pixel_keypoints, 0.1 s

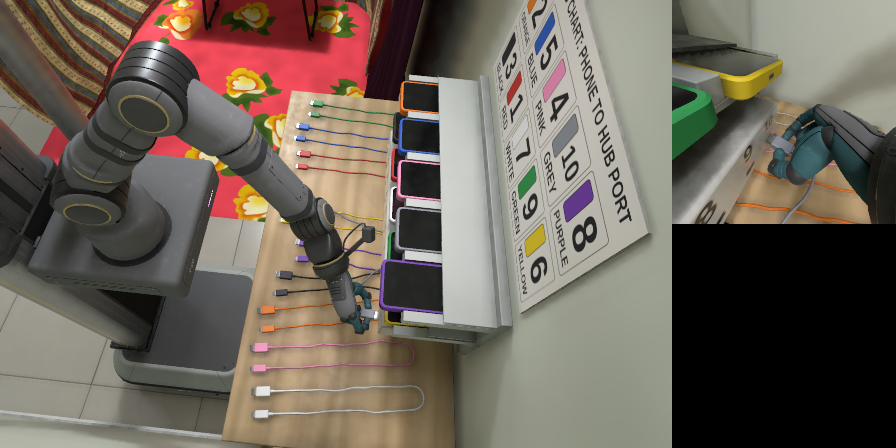R 62 170 777, 57 47 67, -14 86 -49, 6, tips 14 26 90, 15 52 91, 5 38 53. Base. Camera 832, 4 -46 -89

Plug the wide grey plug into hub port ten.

R497599497535627495533643499t502509496i502492496m500500500
